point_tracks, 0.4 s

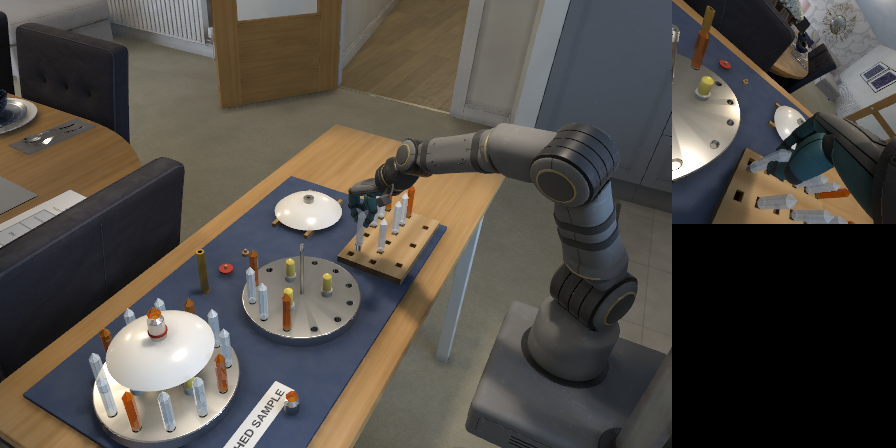R 53 -9 1129, -5 81 59, -73 -43 53, 5, tips 13 25 104, 13 50 105, 6 36 58. Base. Camera 1607, 4 -81 -59
0: (364.7, 169.5, 1.058)
1: (364.5, 221.5, 1.122)
2: (355.5, 216.3, 1.135)
3: (0.013, 0.025, 0.104)
4: (0.013, 0.050, 0.105)
5: (0.006, 0.036, 0.058)
base: (0.000, 0.000, 0.000)

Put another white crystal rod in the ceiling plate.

0: (351.7, 198.0, 0.964)
1: (351.8, 252.3, 1.029)
2: (344.1, 247.7, 1.040)
3: (0.014, 0.035, 0.102)
4: (0.014, 0.041, 0.103)
5: (0.005, 0.036, 0.055)
